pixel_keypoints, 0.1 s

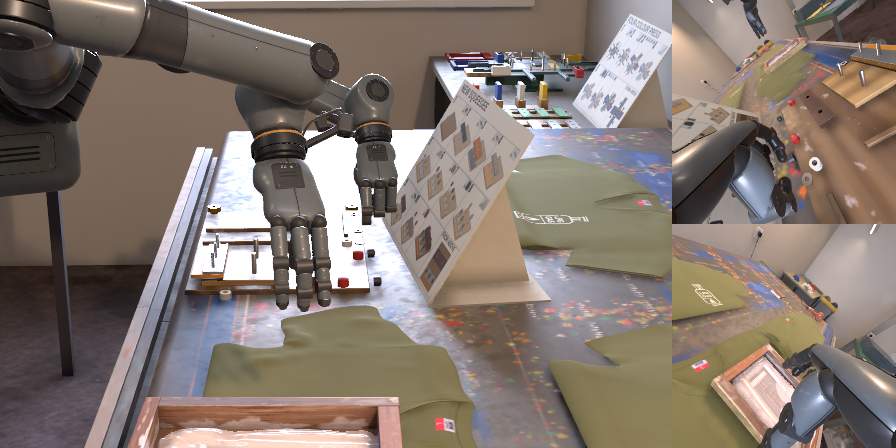R -37 61 1292, 0 95 32, 21 31 -93, 96, tips 17 -13 122, 29 106 123, 6 107 125, -18 107 121. L 57 -4 1936, -1 95 31, -15 -31 94, 9, tips 17 -29 108, 26 -64 109, 6 -44 75, -13 -40 67. Base. Camera 657, 0 -95 -32

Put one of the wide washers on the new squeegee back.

R466429500 L536402502533498504537507501t500500500i500500500m500500500r500500500 B500500500
